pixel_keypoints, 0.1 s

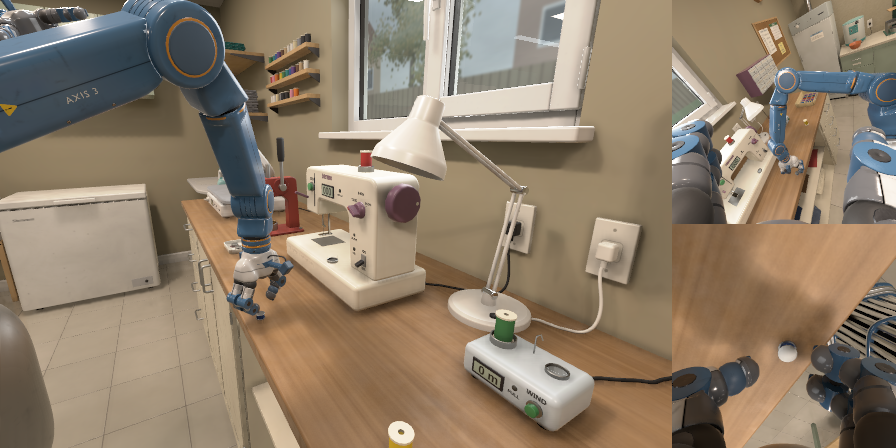R -164 164 719, 1 97 26, -56 22 -80, 40, tips 0 -32 108, 15 31 110, -15 31 110. L -549 -365 620, 84 28 -47, -54 56 -63, 115, tips 0 72 116, 15 -71 117, -15 -71 117. Camera 388, -1 -97 -26

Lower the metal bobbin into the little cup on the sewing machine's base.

R420535501433605498415619505t500505500i500495500m500495500 L184208500
